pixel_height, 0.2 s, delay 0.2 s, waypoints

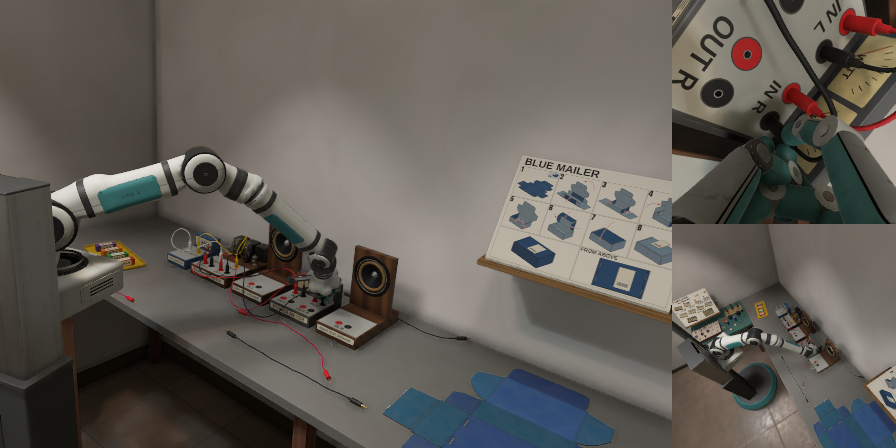R 26 712 1482, 6 81 59, 70 -46 55, 22, tips 0 24 110, 10 -3 144, -16 -19 81, -3 8 144, -16 -5 147. Base. Camera 787, 3 30 95, 100 -9 0

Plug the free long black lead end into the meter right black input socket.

R322299060499500501499t500505490i487504491m503502513r506489492l500500500 B500500500
